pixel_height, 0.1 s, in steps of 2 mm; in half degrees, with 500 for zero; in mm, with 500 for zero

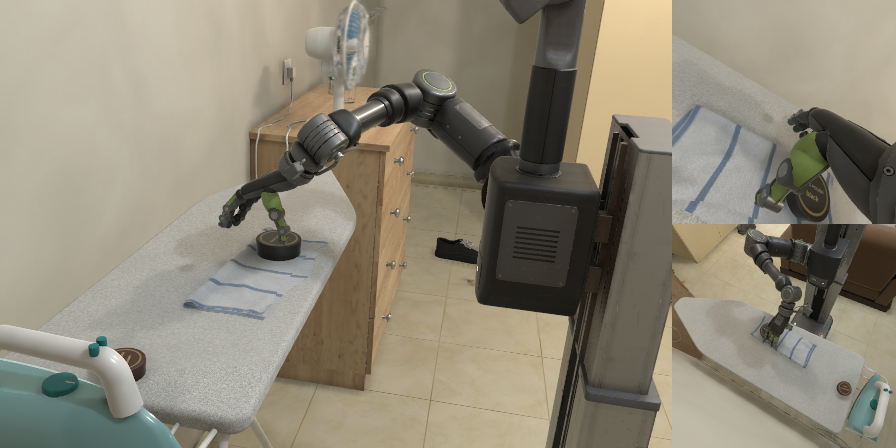R -130 458 1112, -9 99 -12, -89 -2 45, 83, tips 16 -10 109, 25 109 105, 6 110 110, -11 105 108, -31 105 86. Camera 1418, 1 37 93, 100 -4 0

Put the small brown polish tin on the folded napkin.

R237242479491497506500t500499500i500500500m500500500r500505497l500501500
